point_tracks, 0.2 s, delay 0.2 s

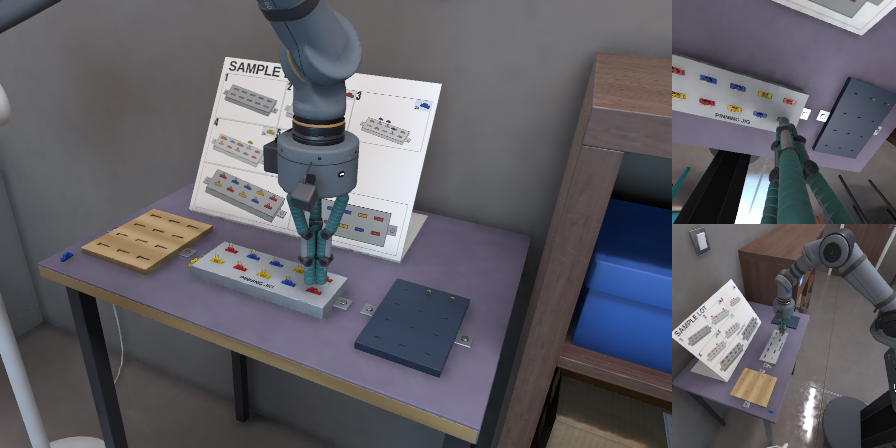R -29 70 708, -4 88 47, 82 -24 52, 2. Base. Camera 441, 4 -89 -46
0: (316.2, 195.0, 0.652)
1: (307.4, 275.5, 0.702)
2: (320.9, 270.9, 0.714)
base: (0.000, 0.000, 0.000)

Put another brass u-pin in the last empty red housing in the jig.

0: (316.2, 199.1, 0.655)
1: (308.2, 278.8, 0.705)
2: (320.3, 274.6, 0.716)
